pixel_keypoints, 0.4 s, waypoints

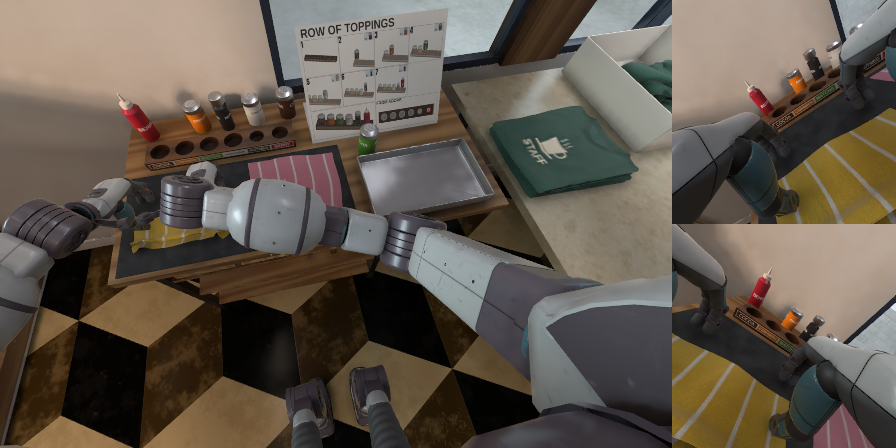R -325 -73 740, -2 32 95, -22 -93 31, 57, tips 21 20 153, 33 97 154, 9 97 154. L -512 -33 721, -3 32 95, 22 93 -30, 57, tips 21 -20 153, 34 -97 155, 9 -97 155. Base. Camera 1421, 0 -44 -90

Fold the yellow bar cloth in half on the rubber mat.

R362442486383493487381450490t501498500i500500500m500500500 L276453506310503503308460506t501502501i500500500m500500500
